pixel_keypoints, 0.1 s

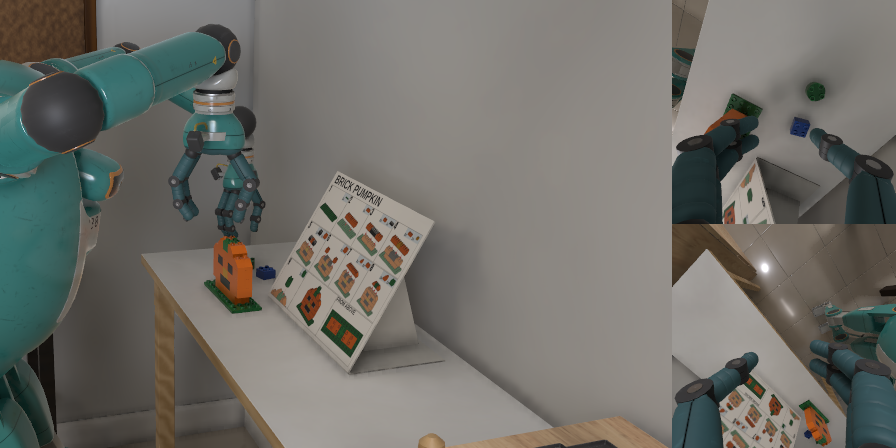R -180 -20 1409, -3 96 27, -98 -8 18, 56, tips 0 -37 146, 12 36 147, -12 36 147. L -208 9 2117, 0 98 21, 62 -17 76, 56, tips 0 37 145, 12 -36 146, -12 -35 147. Base. Camera 681, 4 -96 -26

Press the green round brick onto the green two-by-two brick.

R378359500t500500500i500500500m500500501 L411445520420516524400528519t500500500i500500500m500500500 B500500500
